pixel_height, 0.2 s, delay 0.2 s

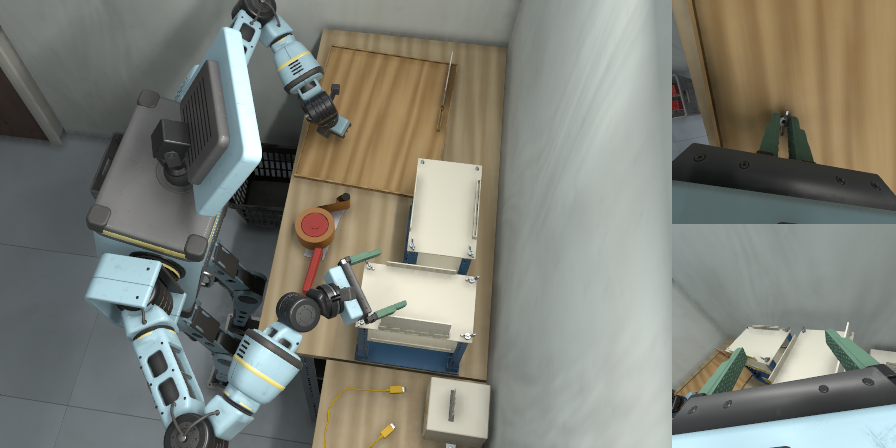R 77 1370 583, 86 26 44, 41 14 -90, 110. L -35 1751 1221, 19 94 29, 84 -1 -54, 13. Base. Camera 1778, -2 89 46, 100 2 0

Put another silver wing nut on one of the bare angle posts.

R386278409 L353121086500511500487 B500500500
